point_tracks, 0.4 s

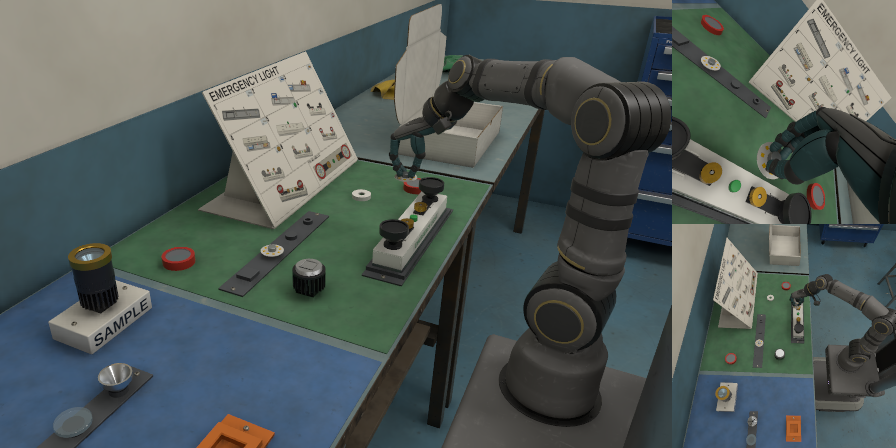R 132 -101 1116, -1 89 46, -81 -28 52, 8, tips 13 27 104, 20 47 105, 5 48 105. Base. Camera 1357, 1 -88 -47
0: (409.1, 107.7, 1.060)
1: (411.2, 171.5, 1.109)
2: (398.3, 168.0, 1.123)
3: (0.013, 0.027, 0.104)
4: (0.020, 0.047, 0.105)
5: (0.005, 0.048, 0.105)
base: (0.000, 0.000, 0.000)

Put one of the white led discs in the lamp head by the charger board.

0: (436.2, 109.6, 1.146)
1: (435.3, 168.4, 1.196)
2: (427.0, 165.9, 1.208)
3: (0.014, 0.037, 0.101)
4: (0.019, 0.042, 0.104)
5: (0.005, 0.042, 0.102)
